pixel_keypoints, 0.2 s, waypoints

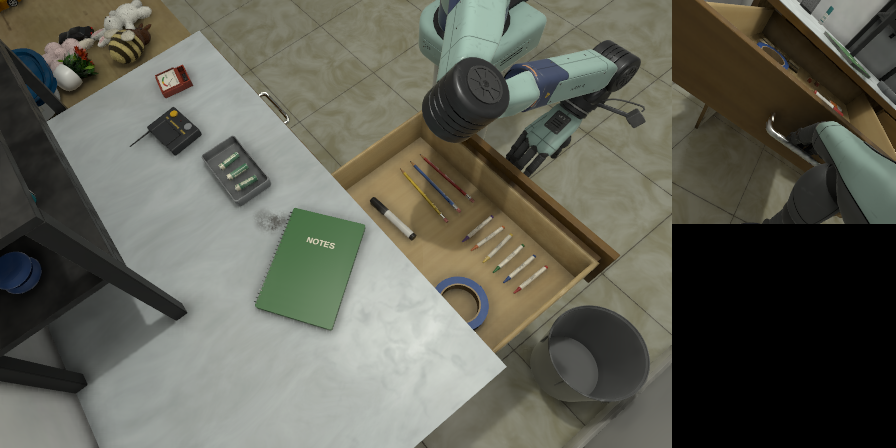R 442 -126 1010, 2 51 86, -81 51 -29, 96, tips 15 -12 123, 21 107 124, 4 106 125, -13 106 122, -28 104 102. Camera 940, -12 -43 -89

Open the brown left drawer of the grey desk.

R722352488716389488683425492t500500500i499477505m500500500r500498501
